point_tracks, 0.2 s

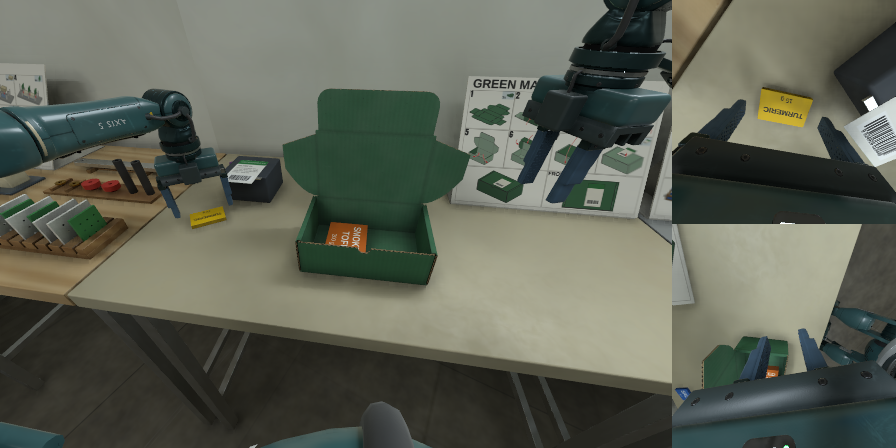R 278 -54 356, -1 79 62, 21 61 -77, 40. L -302 -43 605, 0 79 62, 89 -28 35, 101. Base. Head 9 38. Camera 381, 0 -78 -62
0: (597.3, 83.1, 0.282)
1: (524.9, 172.2, 0.379)
2: (561.3, 194.3, 0.333)
10: (184.0, 154.4, 0.531)
11: (230.1, 197.7, 0.626)
12: (173.0, 211.2, 0.584)
base: (0.000, 0.000, 0.000)
head: (0.151, 0.670)

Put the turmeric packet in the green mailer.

0: (597.5, 83.2, 0.282)
1: (525.0, 172.2, 0.379)
2: (561.4, 194.3, 0.333)
10: (187.2, 162.7, 0.542)
11: (232.0, 204.0, 0.638)
12: (176.1, 217.7, 0.595)
